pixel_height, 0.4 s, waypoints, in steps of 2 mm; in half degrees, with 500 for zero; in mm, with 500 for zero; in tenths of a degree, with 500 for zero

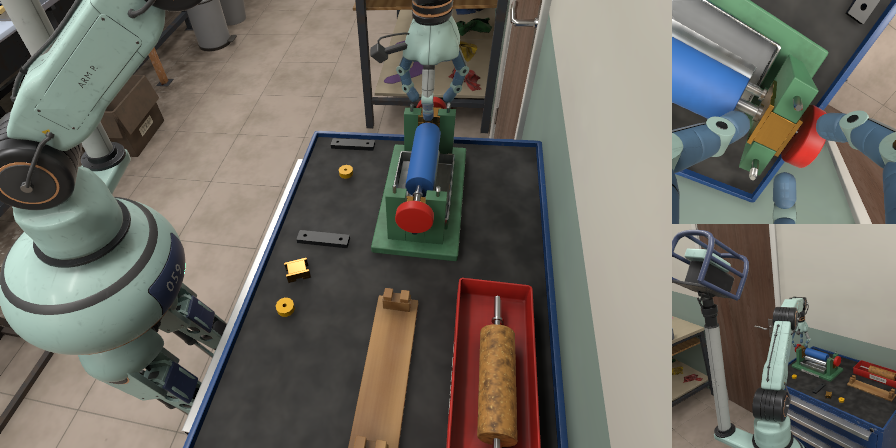R 110 477 713, 1 100 2, 22 -2 98, 53, tips 0 -36 147, 29 18 147, -29 17 147. Base. Camera 1572, -9 74 67, 99 12 0

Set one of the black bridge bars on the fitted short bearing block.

R429097550501500499524t500484500i516508500m484509500 B500500500
